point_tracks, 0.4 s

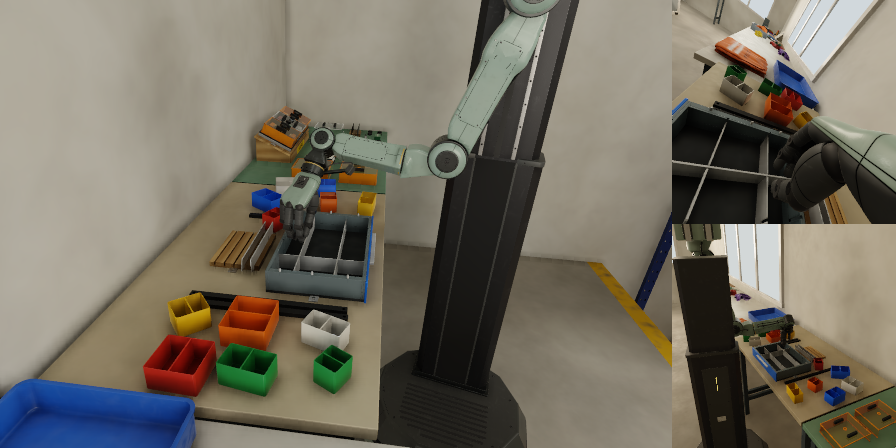R -94 26 1187, -6 92 38, -52 30 -80, 13, tips 20 40 148, 31 72 150, 8 72 150, -13 48 79. Base. Camera 653, 4 -90 -43
0: (302.1, 191.2, 1.141)
1: (304.4, 230.5, 1.200)
2: (297.4, 234.4, 1.173)
3: (0.020, 0.040, 0.148)
4: (0.031, 0.072, 0.150)
5: (0.008, 0.072, 0.150)
6: (-0.013, 0.048, 0.079)
base: (0.000, 0.000, 0.000)

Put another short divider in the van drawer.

0: (279.8, 186.5, 1.166)
1: (284.5, 225.5, 1.223)
2: (273.7, 227.5, 1.207)
4: (0.030, 0.072, 0.150)
5: (0.008, 0.071, 0.150)
6: (-0.013, 0.048, 0.080)
